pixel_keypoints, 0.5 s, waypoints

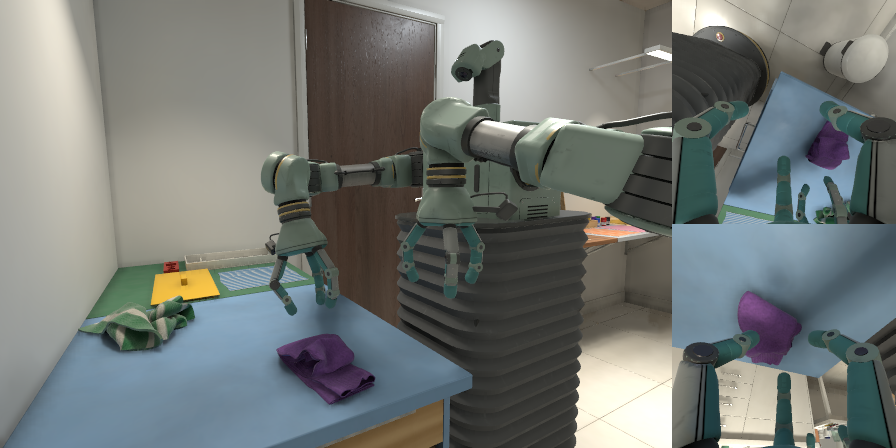R -40 139 616, 22 97 -8, 93 -19 30, 64, tips 0 -40 147, 34 20 147, -34 20 147. L 176 89 554, 2 99 11, -15 11 -98, 90, tips 0 53 146, 46 -26 146, -46 -27 146. Base. Camera 1104, -2 -99 -11

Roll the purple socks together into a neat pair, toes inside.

R461531523453632524491621493t500506500i495497500m505497500 L608470500612596495602568504i501499500m500500500 B500500500
